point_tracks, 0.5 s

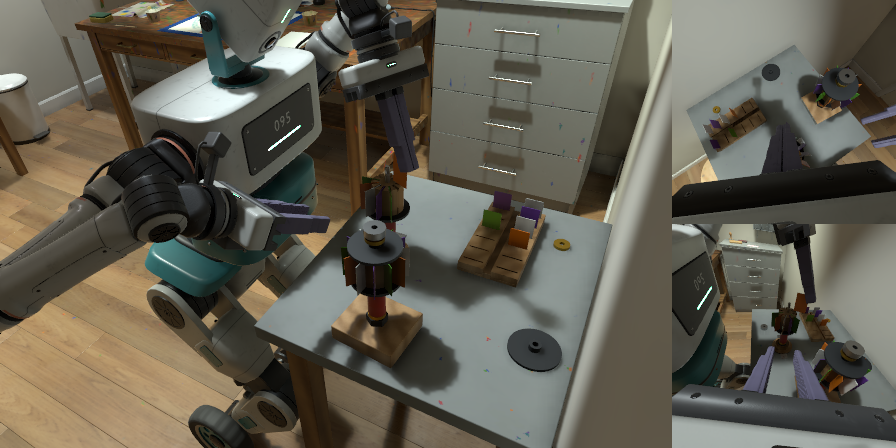R -39 -8 779, 63 3 77, 70 40 -59, 36. L 114 -96 814, 29 92 26, -83 38 -41, 0. Base. Camera 652, -7 -79 -61
0: (248.7, 213.6, 0.686)
1: (297.2, 210.4, 0.795)
2: (322.0, 224.7, 0.762)
10: (386.8, 87.1, 0.782)
11: (402.0, 164.4, 0.810)
12: (411.8, 160.2, 0.818)
base: (0.000, 0.000, 0.000)

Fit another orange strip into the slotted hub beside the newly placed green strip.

0: (248.9, 213.6, 0.686)
1: (297.4, 210.4, 0.795)
2: (322.2, 224.7, 0.762)
10: (387.4, 101.7, 0.796)
11: (402.4, 177.3, 0.823)
12: (412.0, 173.0, 0.831)
